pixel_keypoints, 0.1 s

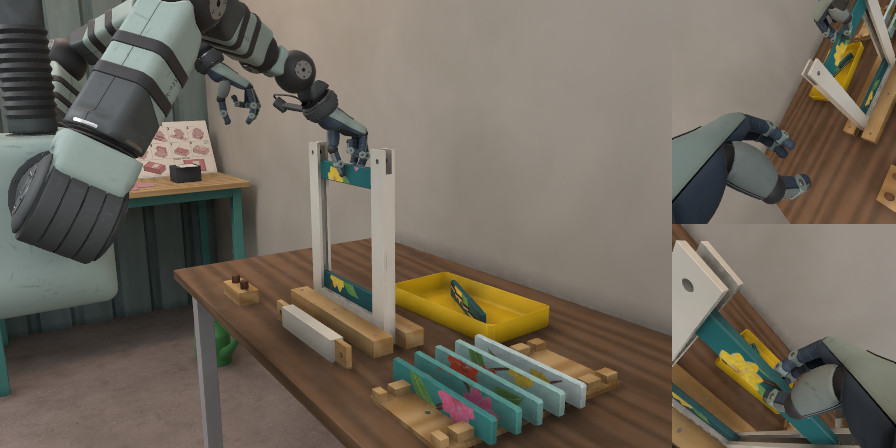R 22 -99 1063, 6 97 22, 89 -15 43, 6, tips 12 29 104, 20 47 105, 5 48 105, -9 36 48. L -205 -220 1219, 1 98 21, -99 5 -16, 30, tips 13 -18 104, 20 -61 105, 5 -61 105, -8 -34 55. Base. Camera 422, -3 -98 -21

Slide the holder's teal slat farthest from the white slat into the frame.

R508358510507457511516456508t501507498i499496499m500497499r500500500 L399254500389343500416342500t500501500i500500500m500500500r500500500 B500500500
